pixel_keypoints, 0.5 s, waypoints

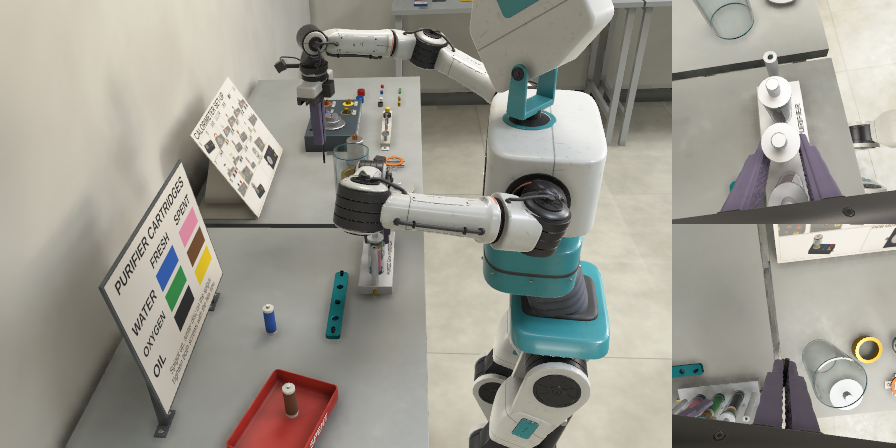R -42 -220 1683, 6 83 55, 35 -54 77, 4. L 99 32 1587, 10 52 85, 99 0 -12, 35. Base. Camera 995, -6 -83 -55

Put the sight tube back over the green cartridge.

R479307500482374502484370498 L537484503555523502525523504 B500500500
